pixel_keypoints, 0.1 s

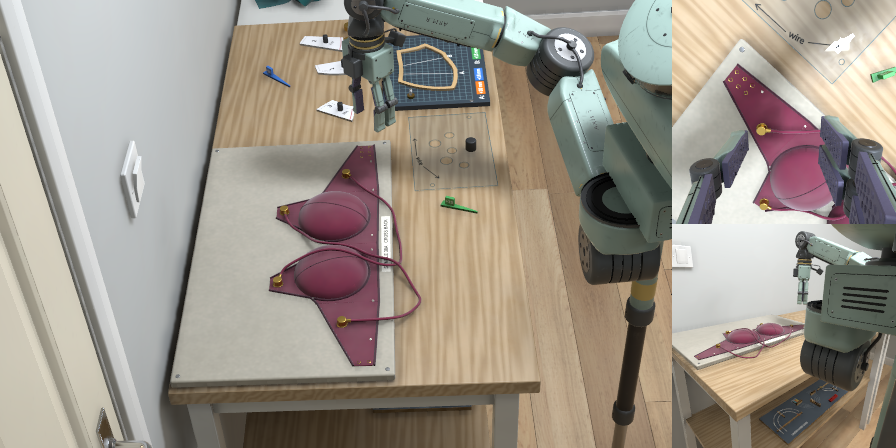R 66 -209 2081, 7 76 65, 65 46 -60, 60. Base. Camera 1366, -8 -76 -65

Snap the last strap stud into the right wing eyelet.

R532248499521317499550342499 B500500500
